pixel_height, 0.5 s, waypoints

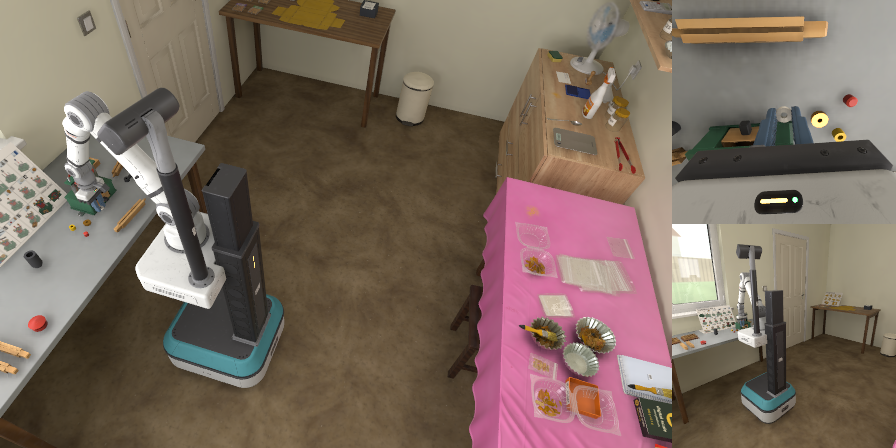R -885 1377 1186, 0 100 0, -27 0 -96, 19. Base. Camera 1441, 6 77 64, 100 -7 0

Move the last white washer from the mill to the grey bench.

R104214011500500500481 B500500500
